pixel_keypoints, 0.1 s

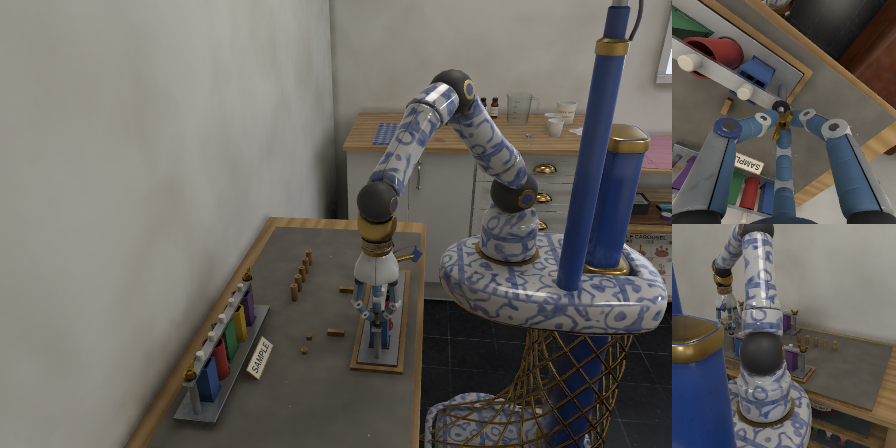R 83 182 1088, 3 89 45, -12 45 -88, 11, tips 0 -15 147, 11 6 147, -11 6 147. Base. Camera 1681, -4 -89 -45

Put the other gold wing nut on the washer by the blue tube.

R539556501539627496539635505t500511495i494492496m508491495
